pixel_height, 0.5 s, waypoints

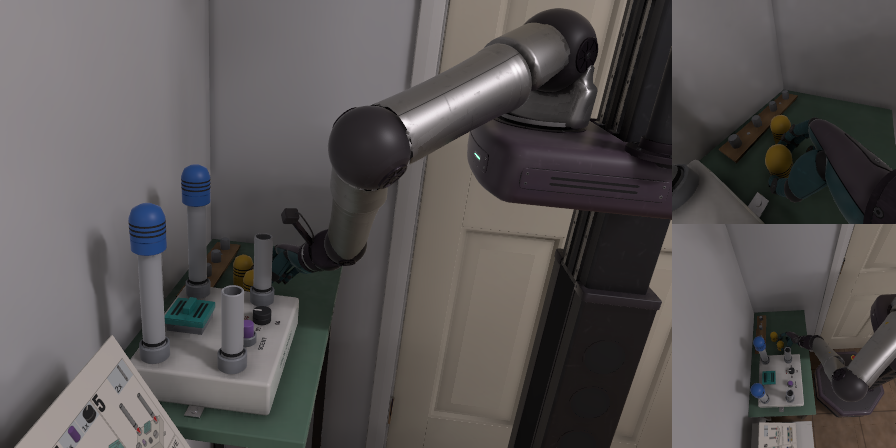R -121 544 987, -68 73 -11, -16 0 99, 41, tips 15 18 124, 24 75 126, 6 75 125, -10 40 66, -22 39 60. Base. Camera 584, 3 38 93, 100 -8 0

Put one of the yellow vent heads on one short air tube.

R255282040500500500481t501515497i499490498m500492498r500500498l501500498 B500500500
